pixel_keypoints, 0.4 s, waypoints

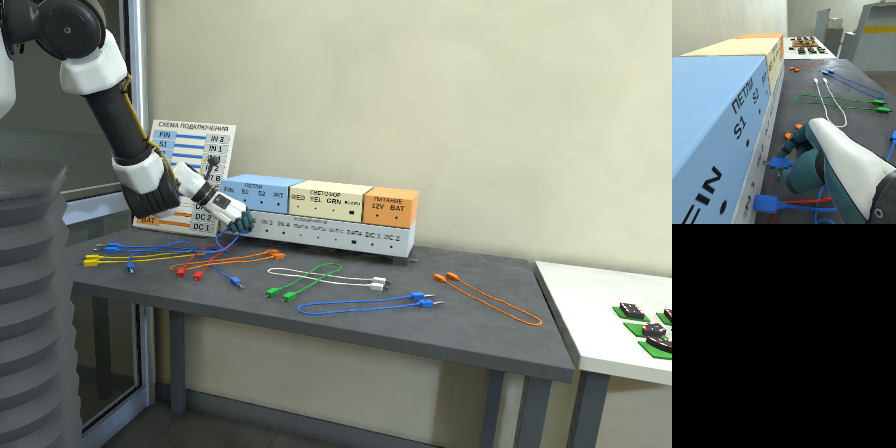R -260 12 1346, 24 67 71, 88 15 -45, 2, tips 13 34 124, 18 58 125, 7 45 62, -10 44 55, -22 42 50. Base. Camera 395, 6 -97 -23

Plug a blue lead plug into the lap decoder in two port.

R392459510409502507412504510t509530487i504469485m500500500r500500500l501500500 B500500500
